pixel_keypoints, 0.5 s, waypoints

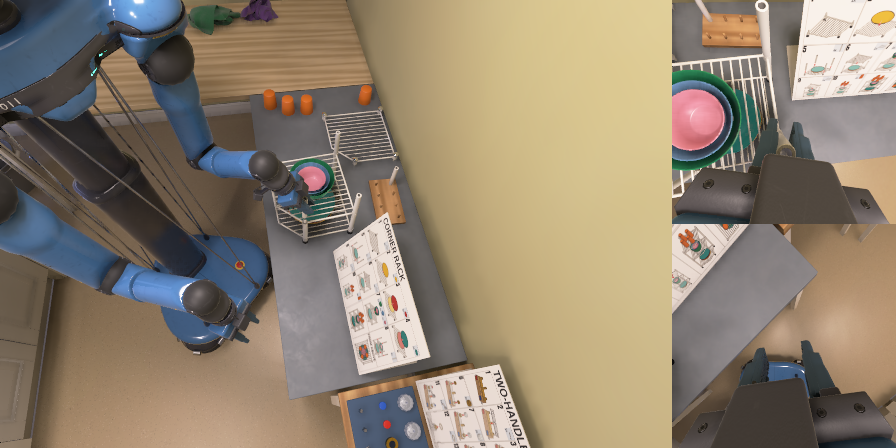R -233 278 936, 24 54 81, -39 81 -43, 44. L -83 -52 1060, 44 42 80, -6 90 -44, 18. Base. Camera 1997, 7 -44 -90

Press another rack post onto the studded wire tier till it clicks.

R390632500 L451449520472482522472474514 B500500500
